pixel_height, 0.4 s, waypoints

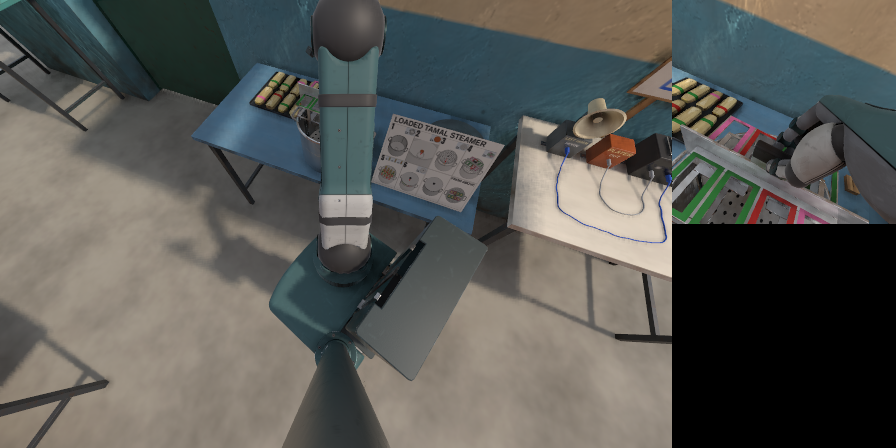R -18 539 804, -33 92 19, 44 -3 90, 7, tips 15 34 124, 21 56 125, 3 56 125. Base. Head -51 66. Camera 890, 0 91 41, 100 0 0

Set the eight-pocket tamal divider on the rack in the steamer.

R331110238500500500493t502515495i499490496m501495497
